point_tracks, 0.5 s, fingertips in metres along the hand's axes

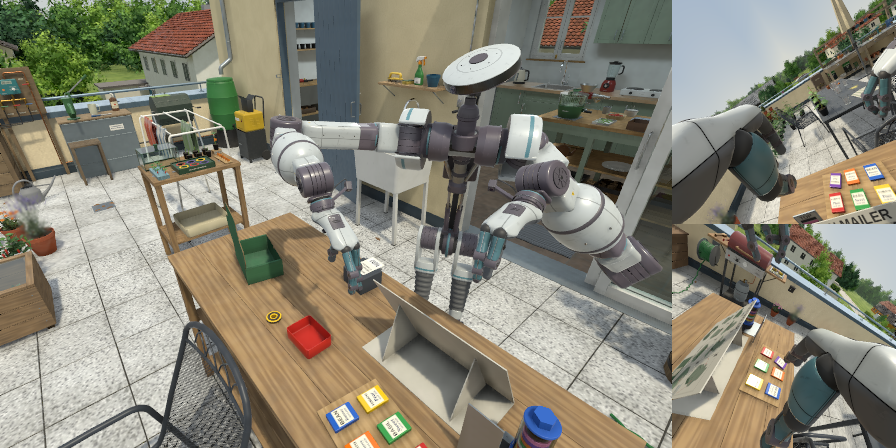R 21 124 934, 2 87 49, 45 43 -79, 119, tips 21 -13 151, 30 124 155, 5 131 154. L 317 104 755, -26 95 19, 63 1 78, 23, tips 21 -28 153, 23 -88 154, 9 -54 93. Base. Camera 934, -2 -87 -49
0: (342.2, 230.6, 0.876)
1: (331.2, 256.4, 0.989)
2: (355.7, 284.3, 0.880)
3 thumb: (0.021, -0.013, 0.151)
4 index: (0.030, 0.124, 0.155)
5 middle: (0.005, 0.131, 0.154)
10: (501.8, 218.3, 0.732)
11: (485.4, 270.4, 0.772)
12: (479.4, 272.3, 0.739)
13 thumb: (0.021, -0.028, 0.153)
14 index: (0.023, -0.088, 0.154)
15 middle: (0.009, -0.054, 0.093)
base: (0.000, 0.000, 0.000)

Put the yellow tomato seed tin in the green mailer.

0: (341.8, 230.3, 0.877)
1: (331.0, 256.2, 0.990)
2: (355.3, 283.9, 0.881)
3 thumb: (0.022, -0.013, 0.152)
4 index: (0.030, 0.129, 0.153)
5 middle: (0.005, 0.130, 0.154)
10: (501.2, 217.9, 0.733)
11: (484.9, 270.0, 0.772)
12: (478.8, 271.9, 0.739)
14 index: (0.022, -0.089, 0.154)
15 middle: (0.009, -0.054, 0.094)
base: (0.028, 0.048, 0.051)
